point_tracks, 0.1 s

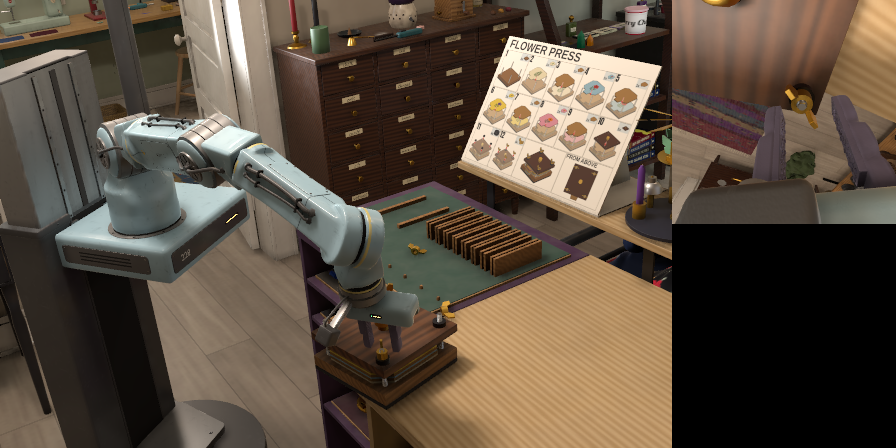R 55 175 1209, 17 81 56, 91 9 -41, 34. Base. Camera 788, -10 -90 -42
0: (358.8, 276.7, 1.142)
1: (354.8, 335.3, 1.220)
2: (387.6, 340.7, 1.198)
base: (0.000, 0.000, 0.000)

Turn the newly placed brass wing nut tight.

0: (362.4, 285.2, 1.146)
1: (357.7, 343.3, 1.224)
2: (390.8, 348.3, 1.202)
